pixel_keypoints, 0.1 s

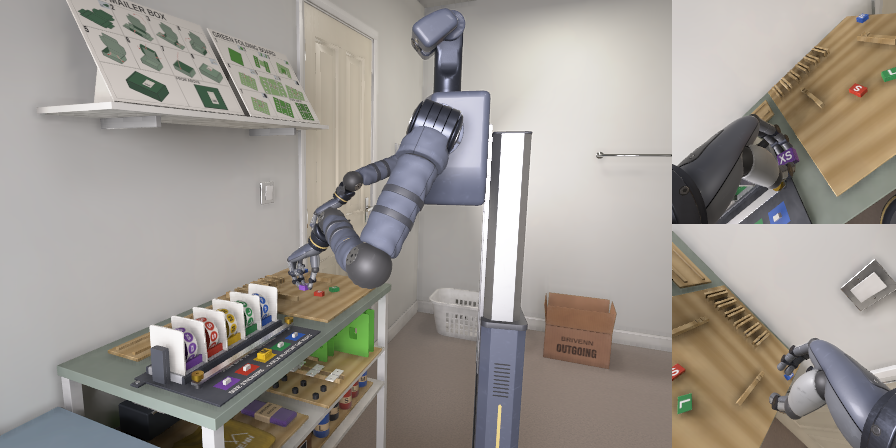R -44 36 1664, 0 99 16, -97 -4 25, 35, tips 15 21 124, 23 71 125, 6 72 125, -10 40 66, -21 39 60. L -87 174 1305, 0 99 17, 83 9 -55, 16, tips 14 -32 124, 24 -63 125, 6 -64 125, -10 -40 59, -21 -40 54. Base. Camera 492, 0 -99 -16

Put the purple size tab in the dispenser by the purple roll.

R487465500496513499479512501t500500500i500500500m500501500r500500499l500500500 L459532451462597454456595448t502478492i498512496m500508497r500499498l500499498 B500500500
